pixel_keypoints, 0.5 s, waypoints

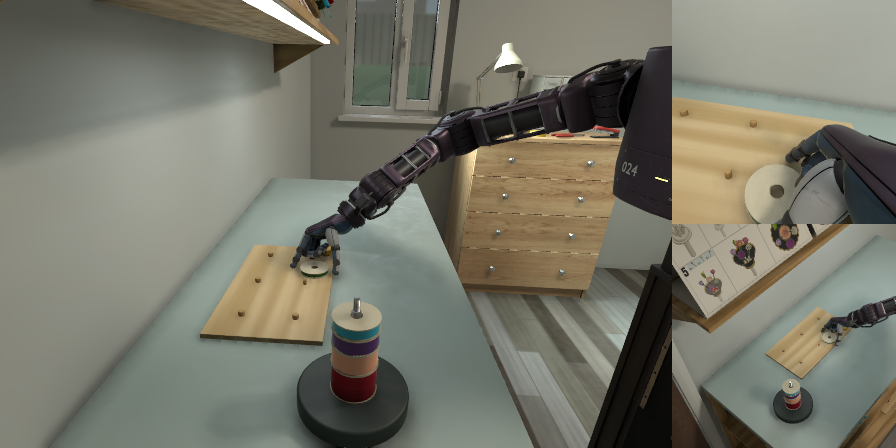R -43 85 803, -18 97 -18, -96 -13 26, 53, tips 13 -5 104, 12 84 105, 5 36 62, -9 34 55, -18 33 50. Base. Camera 397, 2 -93 -37

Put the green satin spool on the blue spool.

R488476500492565503464558498t500509500i500489500m500500500l500500499 B500500500
